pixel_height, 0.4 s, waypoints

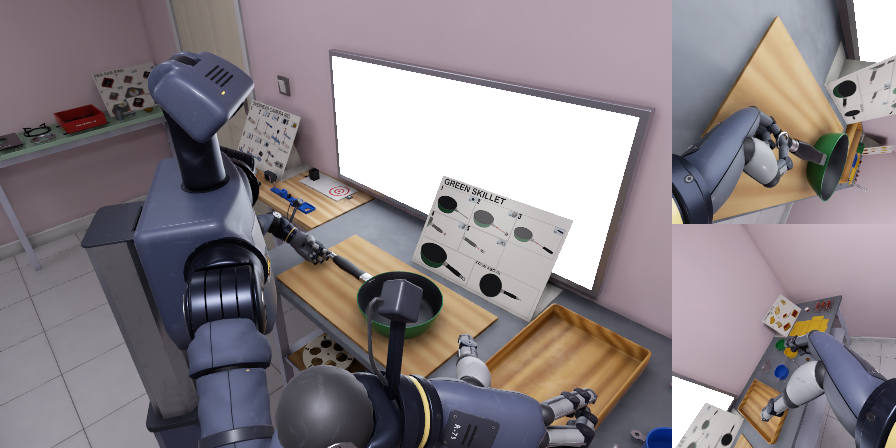R 157 379 316, 50 38 78, 80 12 -58, 96, tips 15 -12 123, 21 106 124, 4 106 125, -13 107 122, -28 104 102. L -84 880 1236, 64 1 -77, -48 -78 -41, 0, tips 18 -40 106, 20 -51 108, 7 -43 71, -10 -40 64, -21 -39 57. Camera 949, -4 53 85, 100 7 0

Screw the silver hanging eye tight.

R521371570 L328256059593521450500t501491494i501509494m500500495r500500495l501499497
